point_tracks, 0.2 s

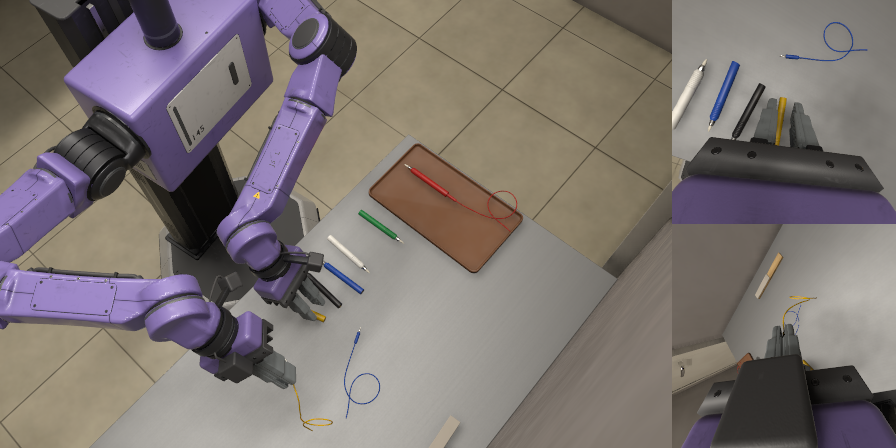R -75 221 932, 64 54 55, -77 51 39, 5. L -44 148 1138, 47 63 62, -46 77 -44, 22. Camera 1120, -6 -45 -89
0: (223.3, 337.8, 0.866)
1: (289.7, 370.5, 0.927)
2: (277.3, 377.4, 0.937)
10: (275.3, 266.4, 1.063)
11: (305.0, 315.5, 1.129)
12: (316.0, 296.1, 1.147)

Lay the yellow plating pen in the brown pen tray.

0: (223.3, 337.8, 0.866)
1: (288.6, 371.2, 0.928)
2: (278.5, 376.8, 0.936)
10: (277.0, 271.7, 1.083)
11: (306.1, 319.7, 1.149)
12: (317.0, 300.5, 1.167)
